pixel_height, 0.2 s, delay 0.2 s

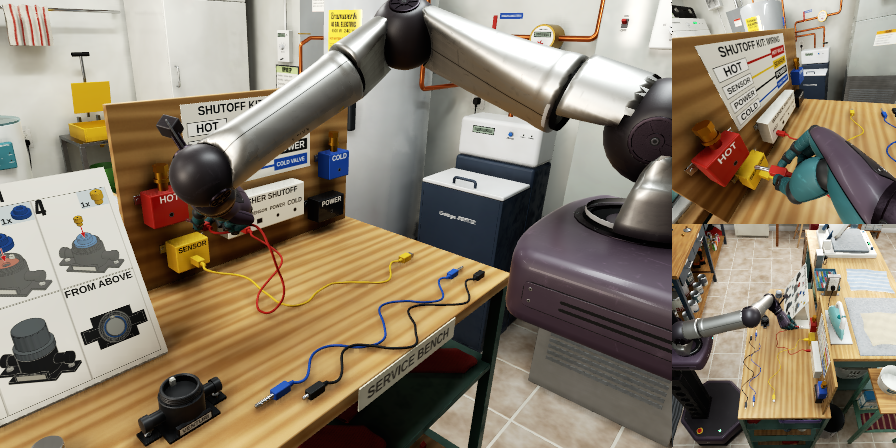R -215 303 757, -56 71 43, 61 0 79, 2, tips 14 35 124, 16 58 126, 7 45 63, -10 43 56, -22 42 52. Base. Camera 467, 1 37 93, 100 -2 0

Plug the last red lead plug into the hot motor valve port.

R189219163500497501498t502513496i503486495m500499500r500500500l501499500 B500500500
